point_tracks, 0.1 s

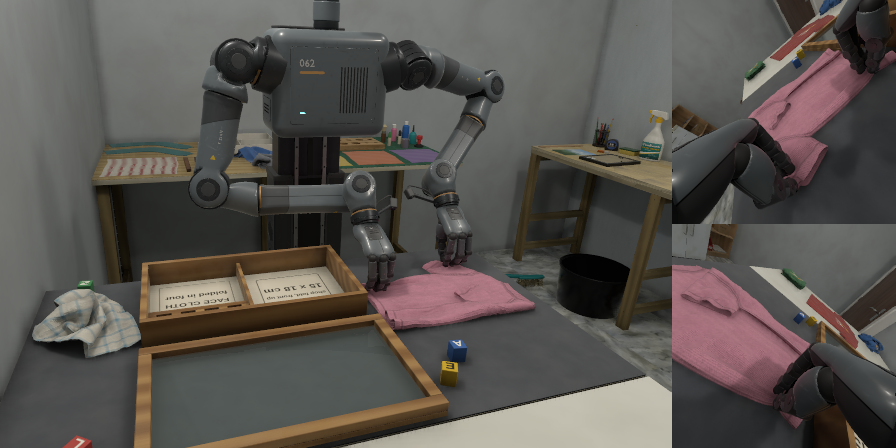R 99 134 1133, -2 94 33, 33 32 -89, 0, tips 16 38 125, 24 54 126, 6 54 125, -13 51 121. L 281 92 1265, -3 95 32, -32 -32 89, 6, tips 17 -29 123, 24 -50 125, 6 -52 125, -13 -53 121. Base. Camera 541, 4 -93 -36
0: (381.8, 232.6, 1.093)
1: (377.0, 280.5, 1.142)
2: (380.7, 284.3, 1.124)
3: (0.016, 0.038, 0.125)
4: (0.024, 0.054, 0.126)
5: (0.006, 0.054, 0.125)
6: (-0.013, 0.051, 0.121)
10: (451.7, 214.2, 1.226)
11: (443.9, 257.5, 1.276)
12: (449.3, 261.4, 1.253)
13: (0.017, -0.029, 0.123)
14: (0.024, -0.050, 0.125)
15: (0.006, -0.052, 0.125)
16: (-0.013, -0.053, 0.121)
base: (0.000, 0.000, 0.000)

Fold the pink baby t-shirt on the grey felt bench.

0: (381.8, 234.7, 1.093)
1: (376.6, 282.3, 1.142)
2: (380.3, 286.2, 1.124)
3: (0.016, 0.041, 0.124)
4: (0.024, 0.052, 0.125)
5: (0.006, 0.048, 0.125)
6: (-0.012, 0.049, 0.121)
10: (452.3, 215.6, 1.225)
11: (444.9, 259.2, 1.274)
12: (449.5, 262.6, 1.254)
13: (0.017, -0.031, 0.123)
14: (0.023, -0.048, 0.124)
15: (0.006, -0.051, 0.125)
16: (-0.012, -0.047, 0.121)
